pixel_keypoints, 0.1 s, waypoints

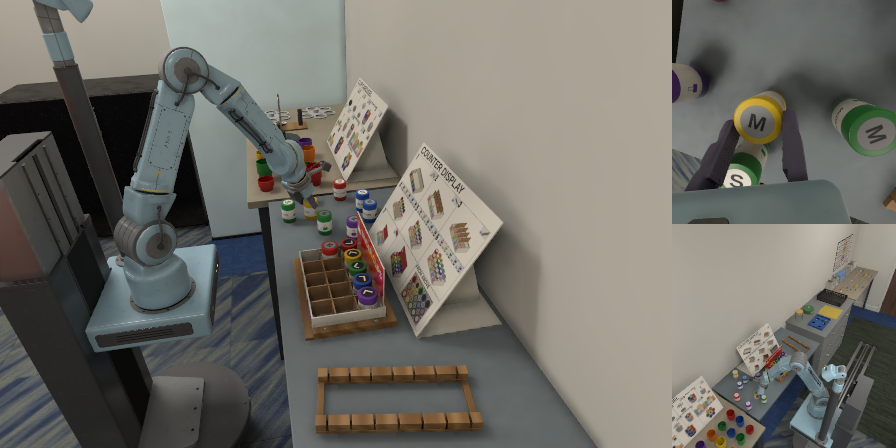R -70 -60 1319, 35 62 70, 68 35 -65, 46. Base. Camera 694, -4 -85 -52

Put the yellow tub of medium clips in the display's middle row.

R459427499470465496482473503 B500500500
